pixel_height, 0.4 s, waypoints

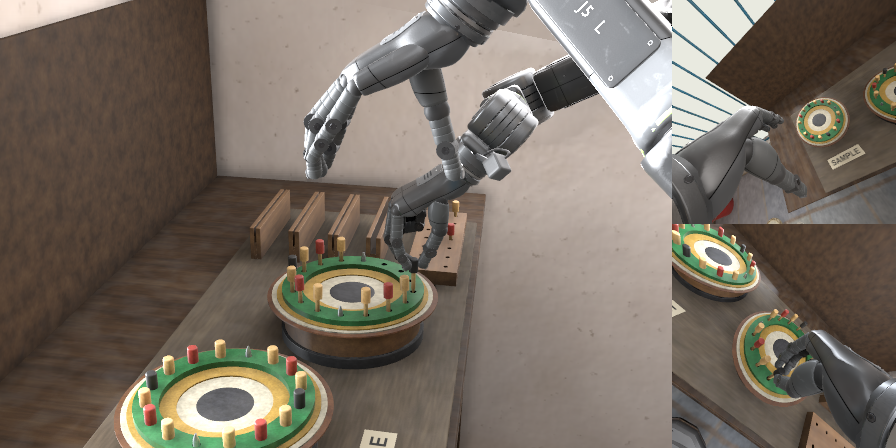R 109 482 1025, -3 100 0, -100 -3 4, 5, tips 15 36 124, 23 58 125, 6 55 125, -10 41 61, -22 40 55. L 45 226 681, 0 100 0, 98 0 -21, 96, tips 15 12 123, 21 -106 124, 4 -106 125, -13 -107 122, -28 -104 102. Base. Camera 620, 0 39 92, 100 0 0

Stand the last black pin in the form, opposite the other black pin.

R414267124500500500495t500505498i499497499m500498499r500500500l500500500 B500500500
